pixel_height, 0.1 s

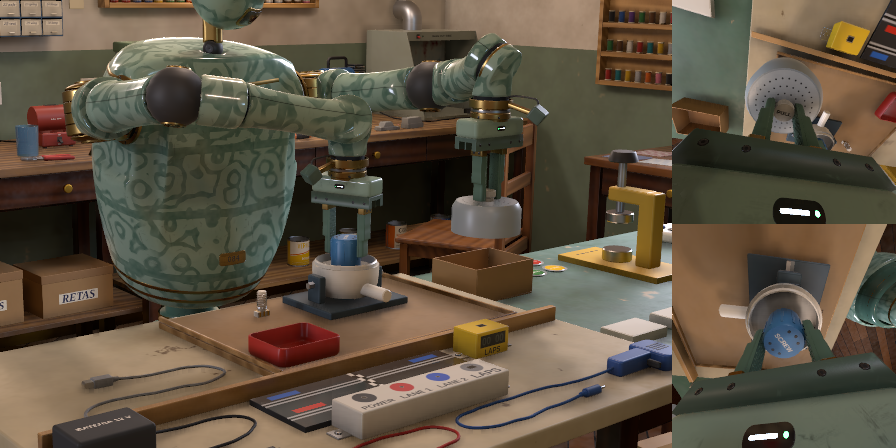R 22 422 1821, 0 100 0, -86 0 51, 51. L 249 319 1782, 0 100 0, -77 0 -64, 25. Base. Camera 533, 0 21 98, 100 -1 0

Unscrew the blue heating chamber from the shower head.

R345246112499445500490 L486191214500500500475 B500500500
